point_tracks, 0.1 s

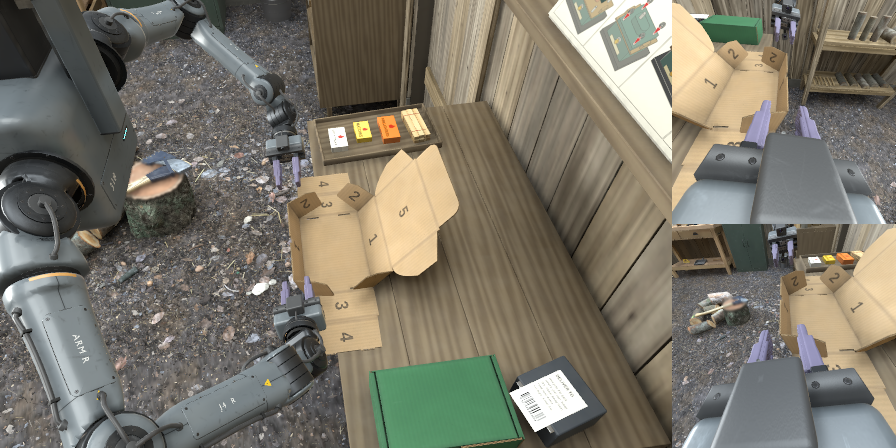R -83 135 1051, -12 -54 84, 97 -24 -2, 37. L -122 -107 1256, 11 91 -40, -99 15 8, 37. Base. Camera 989, -5 -65 -76
0: (299.6, 325.8, 0.951)
1: (283.3, 289.2, 1.052)
2: (309.3, 282.8, 1.051)
10: (284.1, 141.6, 1.304)
11: (276.5, 183.0, 1.259)
12: (298.4, 179.4, 1.254)
base: (0.000, 0.000, 0.000)

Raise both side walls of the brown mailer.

0: (287.5, 345.5, 0.970)
1: (279.7, 294.8, 1.053)
2: (306.5, 296.1, 1.053)
10: (275.0, 150.3, 1.345)
11: (273.3, 183.6, 1.269)
12: (295.0, 180.0, 1.281)
